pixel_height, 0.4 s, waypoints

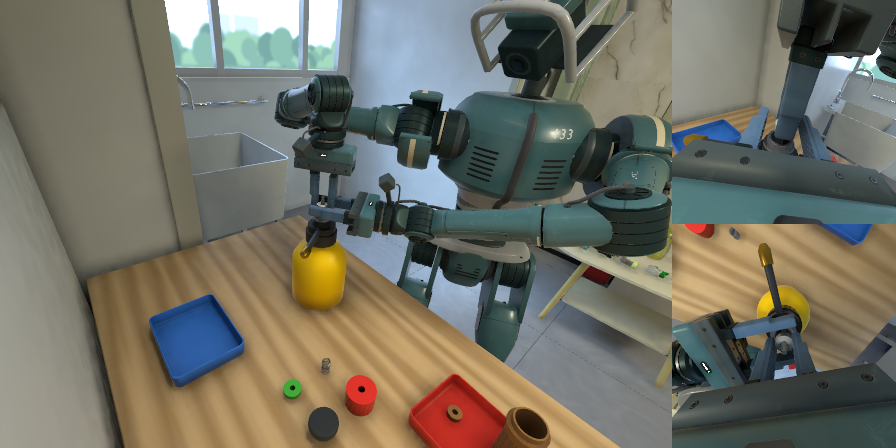R -6 285 586, 0 100 0, -97 0 24, 23. L -14 294 588, -97 0 24, 24 0 97, 43. Base. Camera 534, 4 50 87, 100 -7 0

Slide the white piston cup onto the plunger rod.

R322206237500500500495 L318204240500500500500
